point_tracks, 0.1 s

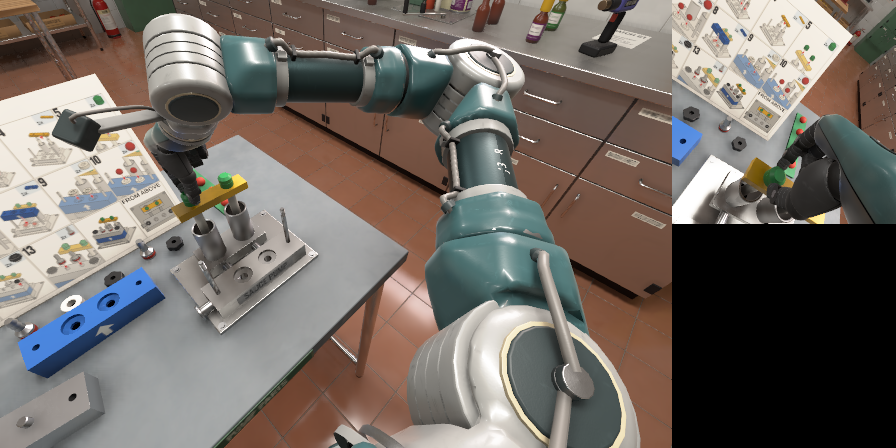R -225 -50 466, -2 69 72, -72 -51 47, 8, tips 15 31 125, 15 62 126, 7 45 65, -10 42 57, -22 41 52. Base. Head -47 49. Camera 1346, 0 -66 -75
0: (155.1, 115.7, 0.380)
1: (191.4, 194.6, 0.460)
2: (182.5, 186.2, 0.473)
3: (0.015, 0.031, 0.125)
4: (0.015, 0.062, 0.126)
5: (0.007, 0.045, 0.065)
6: (-0.010, 0.042, 0.057)
7: (-0.022, 0.041, 0.052)
base: (0.000, 0.000, 0.000)
head: (-0.815, 0.847)

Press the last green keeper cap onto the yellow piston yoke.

0: (155.1, 115.9, 0.380)
1: (190.2, 193.5, 0.462)
2: (183.7, 187.4, 0.472)
3: (0.020, 0.066, 0.110)
4: (0.022, 0.029, 0.110)
5: (0.007, 0.045, 0.064)
6: (-0.010, 0.043, 0.057)
7: (-0.022, 0.041, 0.051)
